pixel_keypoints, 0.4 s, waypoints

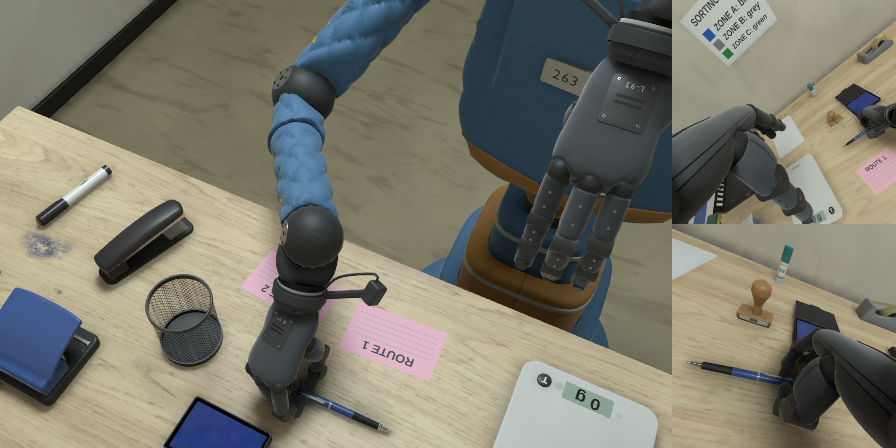R -41 220 852, 22 69 69, -65 63 -43, 0, tips 18 33 106, 25 55 108, 6 44 74, -13 40 65. L 193 -12 579, 0 60 80, 45 -71 53, 96, tips 17 13 122, 29 -106 123, 6 -107 125, -18 -107 121. Camera 1711, 0 -60 -80

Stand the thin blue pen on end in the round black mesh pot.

R439664479t500504499i499496499m500500495r500500496 L765325500738411500702552500
